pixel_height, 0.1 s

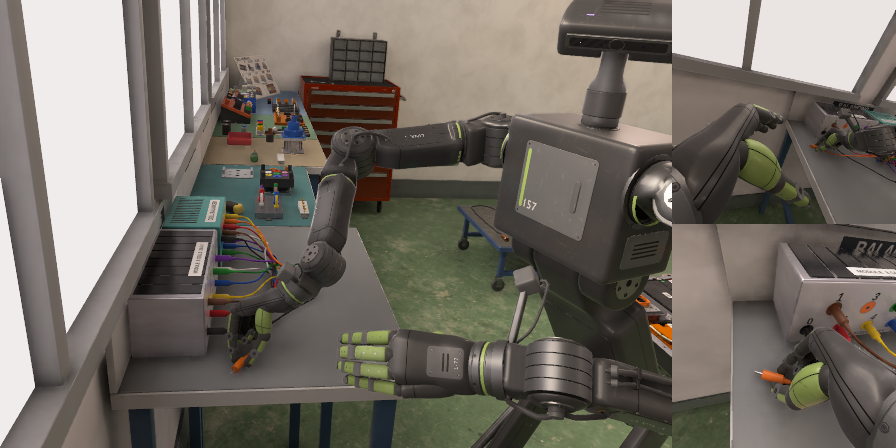R -134 587 835, -18 89 -42, -92 0 40, 5, tips 15 31 124, 16 58 126, 6 44 74, -10 40 66, -21 39 60. L 91 411 620, -34 53 77, 94 23 26, 96, tips 15 12 123, 21 -106 124, 4 -106 125, -13 -107 122, -28 -104 102. Base. Camera 602, 2 36 93, 100 -6 0

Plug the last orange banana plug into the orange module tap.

R240354019500500500495t500504500i500497500m500500500r500500500l500500500 L385347191500500500500 B500500500
